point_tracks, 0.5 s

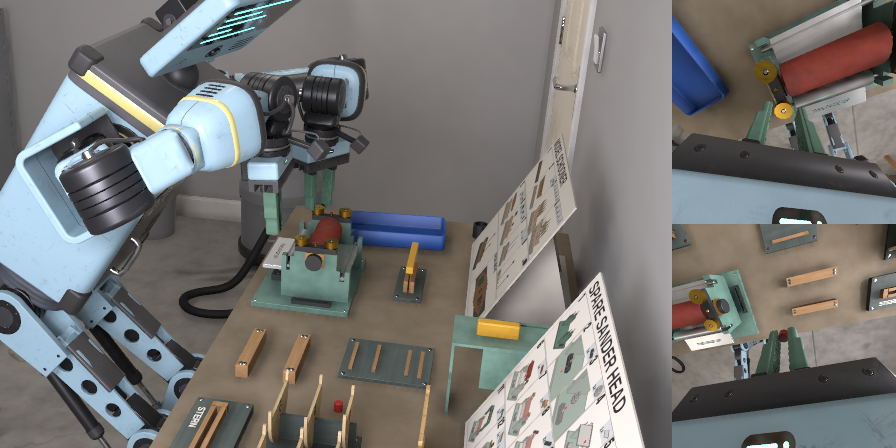R -99 1 1426, 3 93 37, -15 37 -92, 12. L -34 -44 1718, -5 92 38, -70 24 -67, 32. Base. Camera 752, 4 -92 -38
0: (269.2, 151.5, 1.381)
1: (275.3, 219.7, 1.440)
2: (271.0, 227.1, 1.411)
10: (320.5, 140.4, 1.673)
11: (307.8, 203.0, 1.701)
12: (327.2, 197.1, 1.736)
base: (0.000, 0.000, 0.000)

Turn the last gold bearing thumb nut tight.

0: (307.3, 154.0, 1.494)
1: (310.0, 217.9, 1.550)
2: (310.2, 222.3, 1.531)
10: (327.9, 98.2, 1.739)
11: (316.8, 159.6, 1.765)
12: (333.2, 154.0, 1.804)
